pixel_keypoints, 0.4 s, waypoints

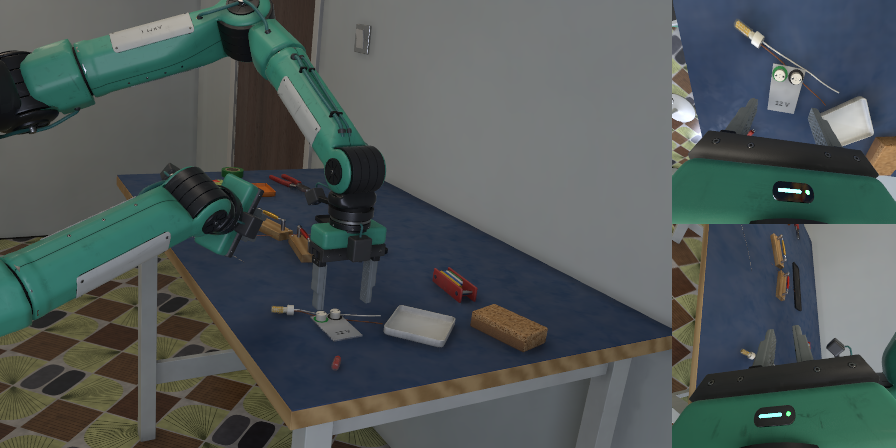R -131 3 1122, 25 15 96, 44 -90 2, 26. L 10 117 1120, -9 95 30, 87 -7 48, 76. Camera 511, 9 -95 -31

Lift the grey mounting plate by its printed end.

R387482500 L512505501530605501478618501
